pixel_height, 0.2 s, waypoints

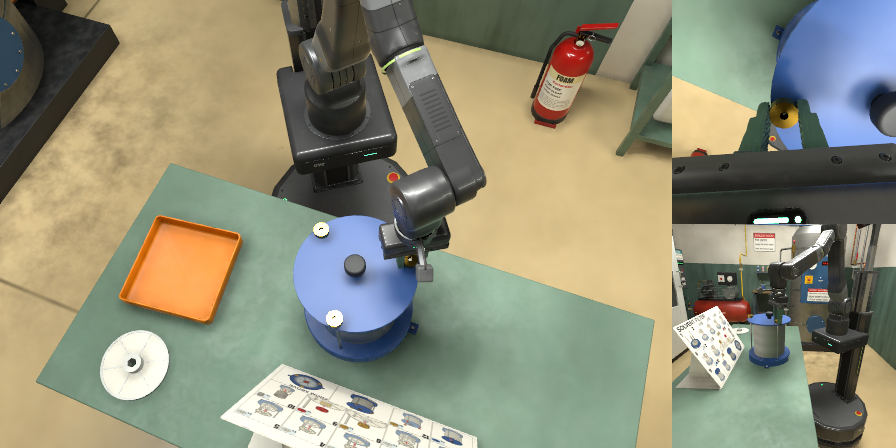R 79 928 395, 0 100 0, -98 0 -17, 27. Base. Camera 1170, -5 89 45, 100 6 0

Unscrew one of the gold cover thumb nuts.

R409258242500499500514 B500500500
